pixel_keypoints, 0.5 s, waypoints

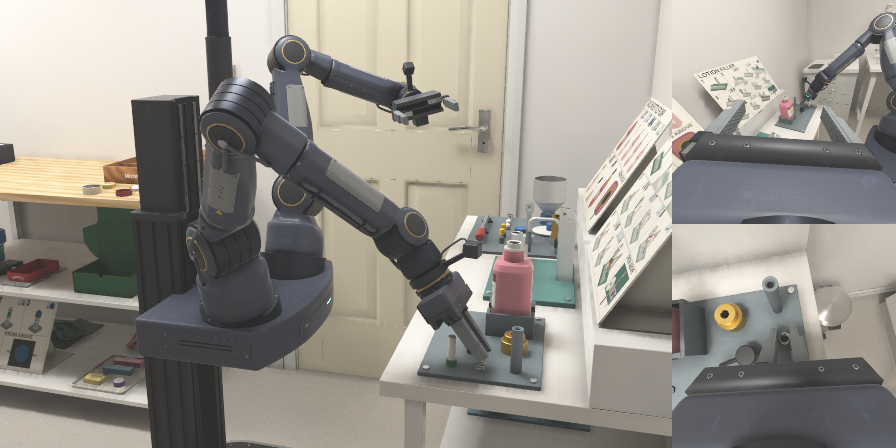R 230 199 1103, 57 82 -1, -37 24 -90, 16. L 214 -253 1583, 18 32 -93, -96 27 -10, 110. Base. Camera 519, -2 -97 -26

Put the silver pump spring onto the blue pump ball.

R602556498647645496644655500 L577321500 B500500500
